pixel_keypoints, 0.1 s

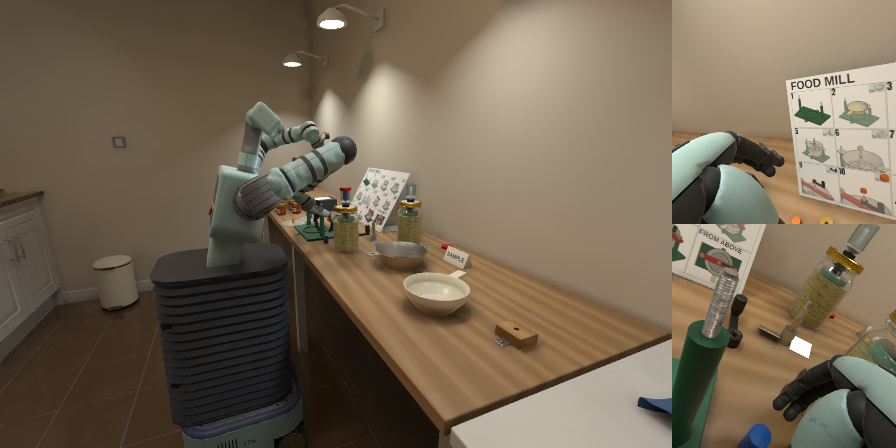R -48 20 1309, 6 88 48, 99 2 -16, 35, tips 13 16 104, 18 63 105, 4 64 105. L -18 -293 1564, 35 93 12, -35 25 -91, 81, tips 13 10 103, 18 -89 104, 3 -90 105. Base. Camera 1210, -2 -97 -25

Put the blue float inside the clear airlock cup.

R487472506484510505494511506t500502500i500499500m500498500 L487376500t500500500i500500500m500500500 B500500500
